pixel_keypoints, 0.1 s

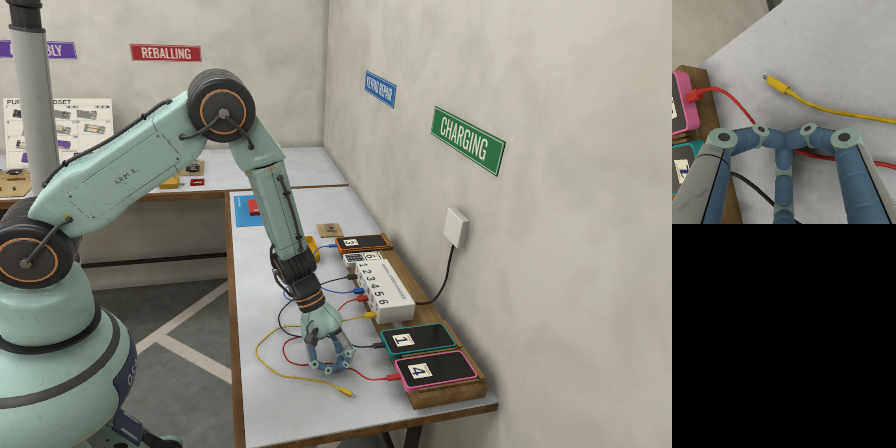R 11 309 914, 39 91 12, -71 21 67, 0, tips 0 -7 135, 6 4 134, -8 5 134. Base. Camera 708, 5 -88 -46

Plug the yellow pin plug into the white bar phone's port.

R482640500508714498500713503t500494498i505502498m497502498 B500500500
